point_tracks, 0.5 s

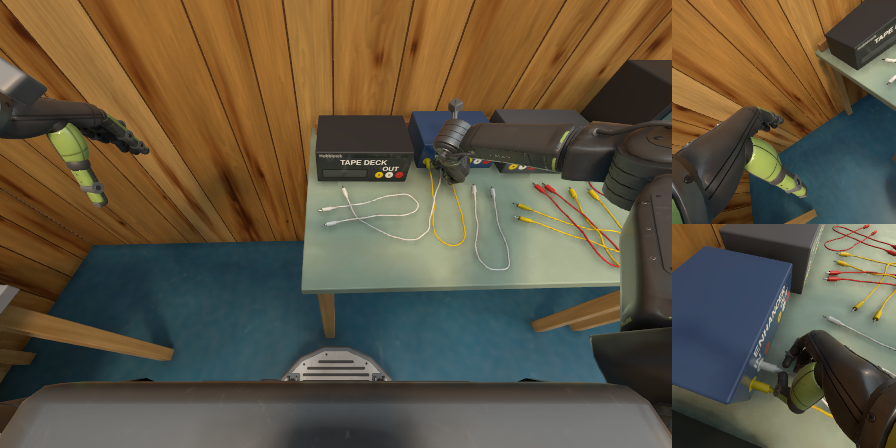R 315 -163 717, -21 9 97, 97 16 20, 1, tips 18 35 106, 19 57 107, 7 44 68, -10 41 61, -21 39 55. L -341 -84 369, 0 58 81, 0 81 -58, 96, tips 15 12 123, 21 -106 124, 4 -106 125, -13 -107 122, -28 -104 102. Base. Head 0 54. Camera 1327, 0 -59 -81
0: (467.5, 155.1, 0.600)
1: (434.7, 169.1, 0.715)
2: (440.6, 170.5, 0.719)
3: (0.018, 0.035, 0.106)
4: (0.019, 0.057, 0.107)
5: (0.007, 0.044, 0.068)
6: (-0.010, 0.041, 0.061)
7: (-0.021, 0.039, 0.055)
10: (42.8, 90.5, 0.272)
11: (97.7, 197.3, 0.335)
12: (137.6, 147.0, 0.403)
13: (0.015, 0.012, 0.123)
14: (0.021, -0.106, 0.124)
15: (0.004, -0.106, 0.125)
16: (-0.013, -0.107, 0.122)
17: (-0.028, -0.104, 0.102)
base: (0.000, 0.000, 0.000)
head: (0.001, 0.941)

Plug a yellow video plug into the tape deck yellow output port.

0: (481.1, 147.3, 0.551)
1: (446.4, 166.5, 0.668)
2: (455.4, 167.7, 0.670)
3: (0.017, 0.031, 0.106)
4: (0.018, 0.063, 0.107)
5: (0.007, 0.044, 0.073)
6: (-0.010, 0.041, 0.065)
7: (-0.022, 0.040, 0.059)
head: (-0.001, 0.941)
